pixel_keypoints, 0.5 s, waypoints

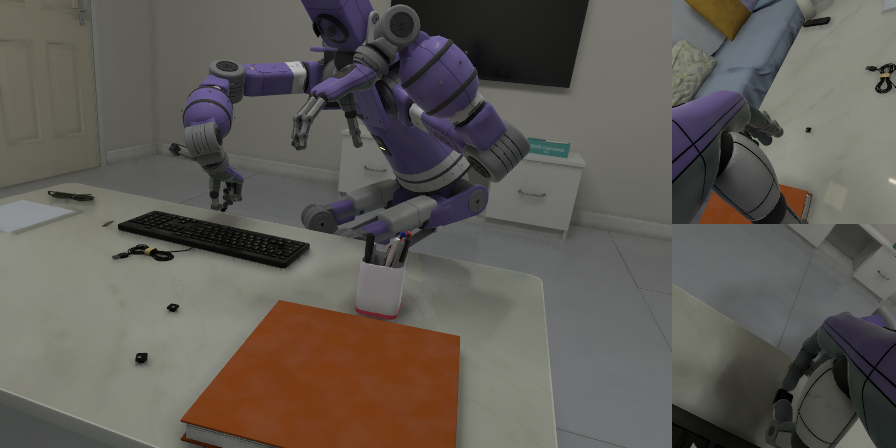R -287 -35 1287, -9 95 31, 39 -26 89, 4, tips 18 32 106, 18 59 108, 6 44 66, -10 42 59. L -14 -147 894, -8 94 32, 90 -7 43, 96, tips 15 12 123, 21 -106 124, 4 -106 125, -13 -107 122. Camera 890, 8 -94 -32

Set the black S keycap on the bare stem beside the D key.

R398413474398485477397481472t500501499i501496498m500500500r500500500 L497271500
